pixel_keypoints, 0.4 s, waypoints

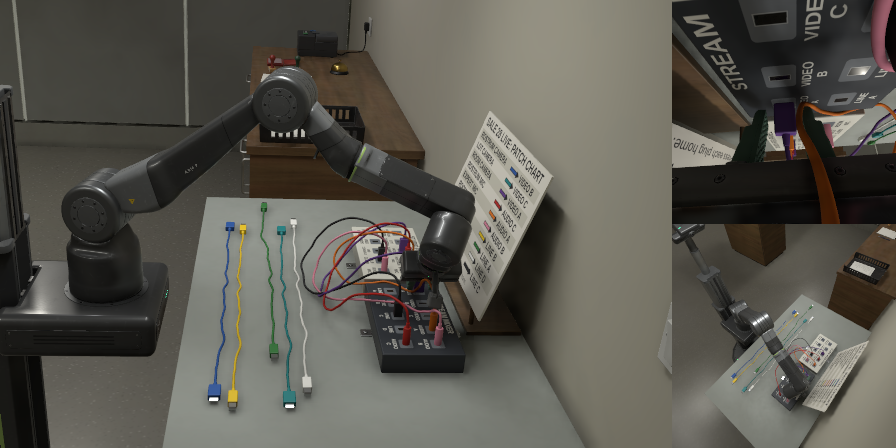R 171 120 1621, -10 41 91, -100 -2 -10, 32. Base. Camera 1664, 6 -92 -39

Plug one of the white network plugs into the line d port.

R600490468601549460577549460 B500500500
